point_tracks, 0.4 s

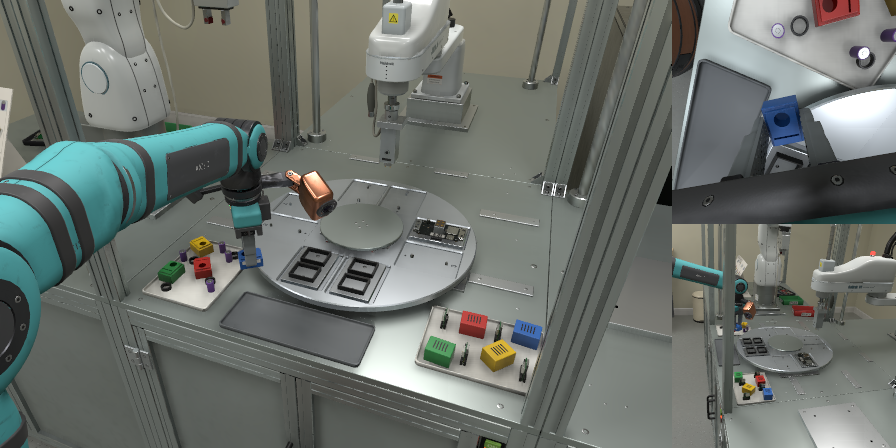R -165 55 948, -1 84 54, -27 -53 81, 33. Base. Camera 647, 0 -84 -54
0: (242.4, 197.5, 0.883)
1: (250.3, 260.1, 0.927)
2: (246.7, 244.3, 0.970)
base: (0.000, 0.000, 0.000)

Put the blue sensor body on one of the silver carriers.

0: (296.2, 197.6, 0.886)
1: (294.5, 258.2, 0.935)
2: (302.7, 245.9, 0.968)
